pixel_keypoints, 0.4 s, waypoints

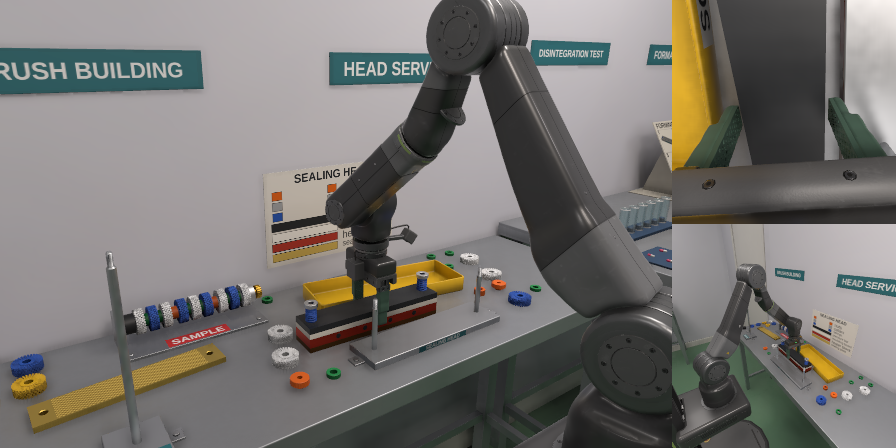R 67 171 1000, 0 95 30, 51 26 -82, 72. Base. Camera 1283, 0 -95 -30

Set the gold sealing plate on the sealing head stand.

R526473462 B500500500
